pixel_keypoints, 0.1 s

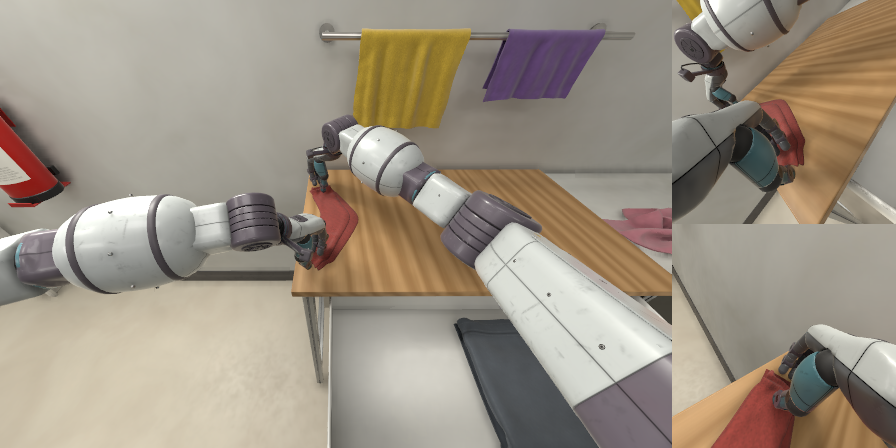R -60 -147 887, 1 74 67, -50 -58 65, 32, tips 21 31 153, 30 84 155, 6 84 154. L -61 84 629, 4 70 71, -44 65 -62, 29, tips 22 -33 153, 30 -83 155, 6 -82 154. Base. Head 0 42. Camera 673, 0 -74 -67

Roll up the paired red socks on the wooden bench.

R481393501485443505481435497t500501499i500500500m500500500 L469498496470559492480535500t500500500i500500499m500499500
